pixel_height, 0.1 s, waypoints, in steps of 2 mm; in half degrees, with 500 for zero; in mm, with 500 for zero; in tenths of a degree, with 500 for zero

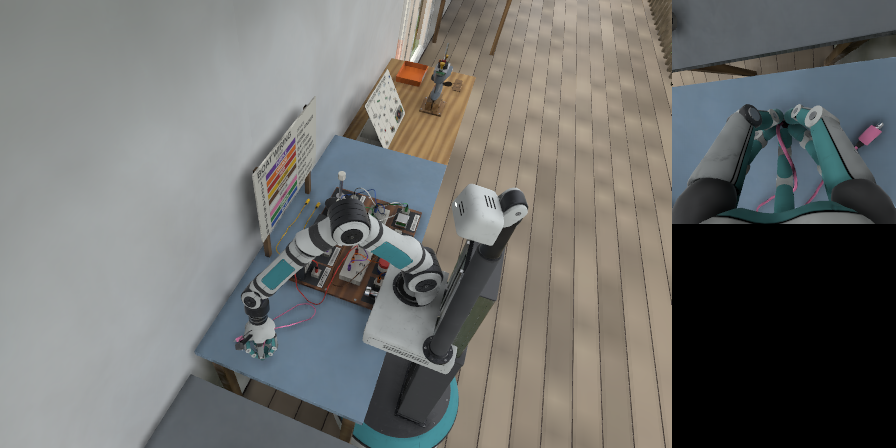R -191 1349 589, 4 94 -33, -11 33 94, 12, tips 0 -15 147, 14 -4 147, 7 11 146, -7 12 146, -13 -5 146. Base. Camera 2196, 3 76 65, 100 -4 0

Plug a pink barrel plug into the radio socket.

R262352422496500500498t500500500i499500500m498499499r503500499l500500500 B500500500
